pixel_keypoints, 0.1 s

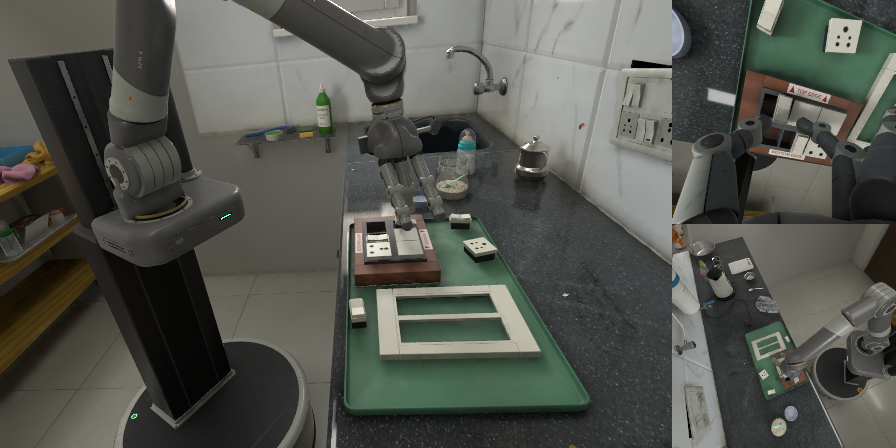R 134 -43 798, 19 90 40, 18 37 -91, 33, tips 0 -29 176, 30 125 157, 0 27 178, -30 122 159. Base. Camera 444, -9 -88 -46

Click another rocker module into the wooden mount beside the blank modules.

R559384506559463507566477499t500500500i500500500m500501500r500503497
